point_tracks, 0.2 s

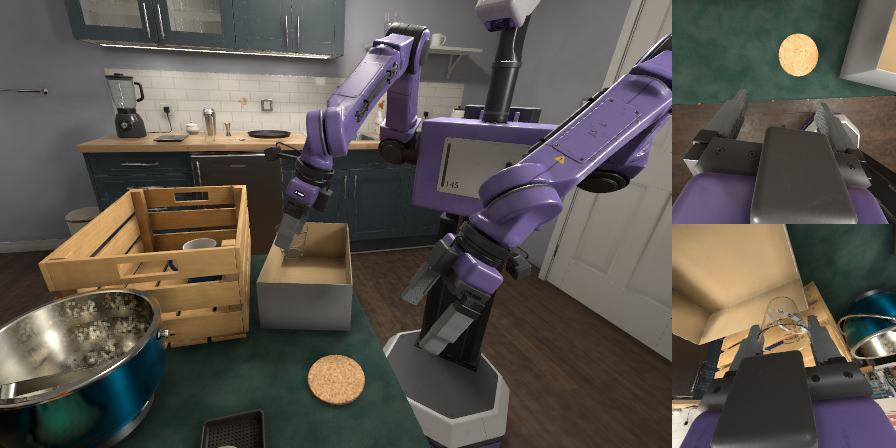R -91 20 607, -37 83 43, -21 37 -90, 63. L 127 138 456, -49 81 33, -3 -40 92, 94. Camera 1225, 3 -92 -39
0: (309.4, 179.2, 0.556)
1: (295.8, 225.2, 0.645)
2: (281.4, 242.1, 0.570)
10: (472.4, 253.3, 0.417)
11: (410.7, 292.8, 0.509)
12: (433.3, 345.2, 0.404)

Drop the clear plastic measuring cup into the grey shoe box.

0: (309.1, 189.5, 0.607)
1: (299.4, 230.3, 0.697)
2: (282.8, 244.6, 0.631)
10: (472.0, 253.3, 0.417)
11: (410.5, 292.8, 0.509)
12: (433.1, 345.1, 0.404)
